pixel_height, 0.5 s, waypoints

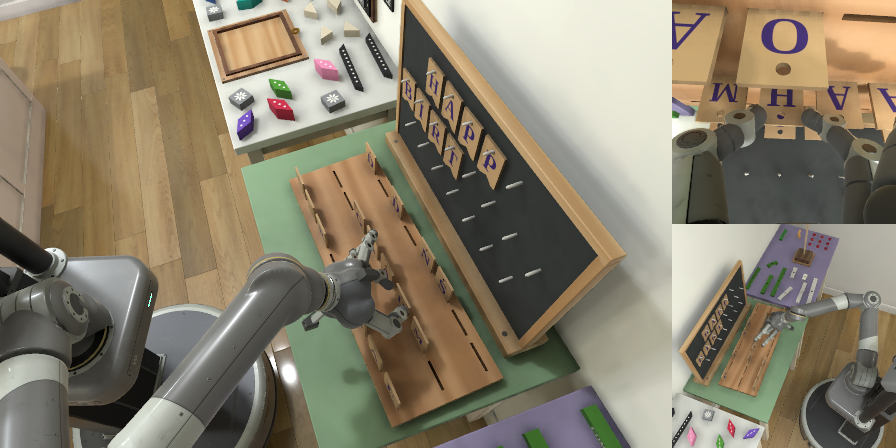R 41 765 308, 61 76 23, -36 0 93, 36, tips 0 -31 176, 30 121 160, 0 29 178, -30 124 157. Base. Camera 851, -7 85 53, 100 8 0

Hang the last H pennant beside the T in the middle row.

R395296082500500499489t500504500i500500500m500495499r500495504 B500500499
